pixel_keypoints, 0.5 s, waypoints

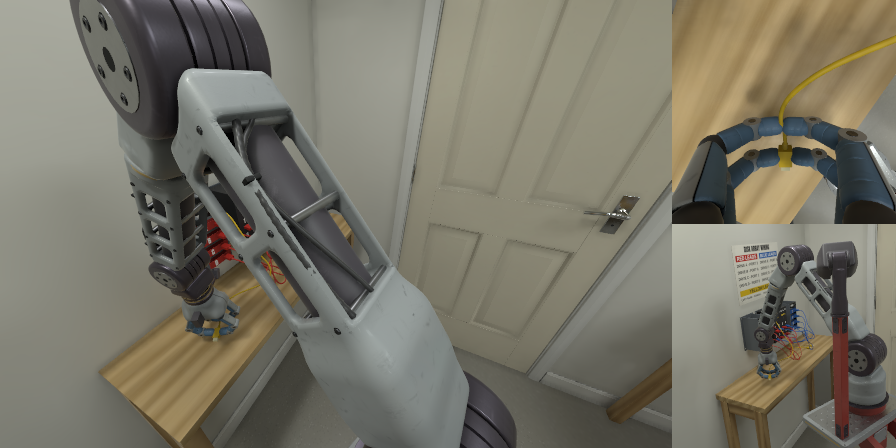R -303 268 624, -2 76 65, 100 -4 8, 0, tips 19 -7 130, 18 5 129, -18 14 130, -18 -12 130. Base. Camera 1414, 0 -86 -51

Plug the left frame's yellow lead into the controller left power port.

R373570429378626414390617437t499517487i500475480m500474481r500526481 B500500500
